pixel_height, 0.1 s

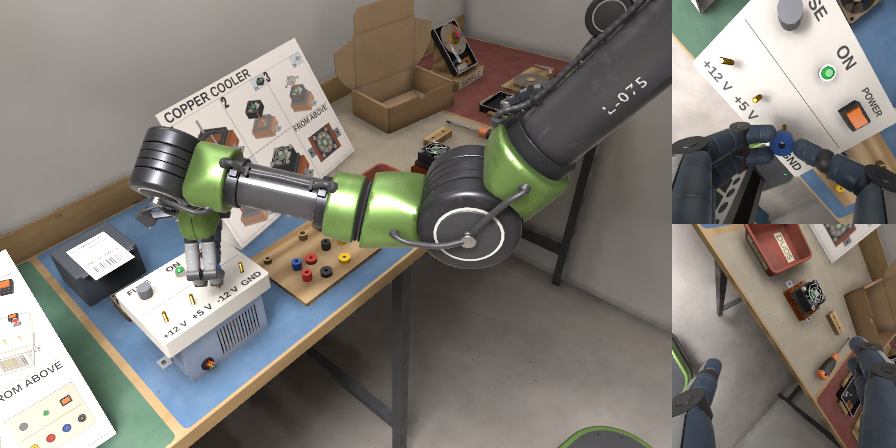R 341 531 913, -44 81 39, -21 -51 83, 126, tips 0 -75 146, 12 74 147, -12 74 147. L -222 555 588, -1 100 -5, -4 5 100, 15, tips 0 16 129, 12 -15 130, -12 -16 130. Base. Camera 703, -4 63 78, 100 7 0

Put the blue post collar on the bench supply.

R532129172i500500500m500500500 L214274142501500500486t500497498i500503499m500503499 B500500500
